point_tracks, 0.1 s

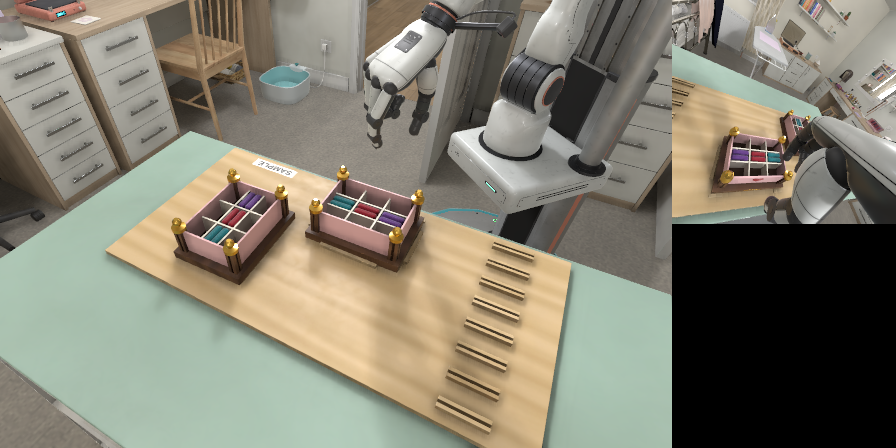R 118 -176 792, -2 72 70, -84 36 -39, 44, tips 22 22 175, 21 112 176, 9 62 105, -14 57 93, -30 55 85. Camera 632, 1 -71 -70
0: (403.9, 72.1, 0.708)
1: (408.3, 127.9, 0.804)
2: (382.6, 137.0, 0.779)
3: (0.022, 0.022, 0.175)
4: (0.021, 0.112, 0.176)
5: (0.009, 0.062, 0.105)
6: (-0.014, 0.057, 0.093)
7: (-0.030, 0.055, 0.085)

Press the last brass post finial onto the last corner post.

0: (391.5, 65.0, 0.723)
1: (397.4, 120.2, 0.820)
2: (371.1, 129.1, 0.794)
3: (0.022, 0.020, 0.175)
5: (0.008, 0.062, 0.105)
6: (-0.014, 0.057, 0.094)
